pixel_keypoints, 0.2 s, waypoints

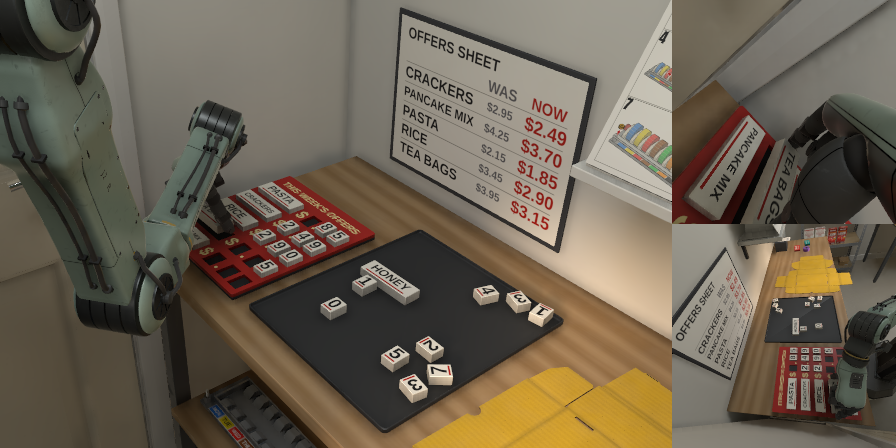R -233 -27 1391, 18 72 67, -62 -45 64, 74, tips 20 -7 149, 19 120 150, 8 52 83, -13 49 74. Camera 775, 2 -85 -53

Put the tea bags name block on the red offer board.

R353402500384491504362463497t500504501i500496502m500500501r500500500
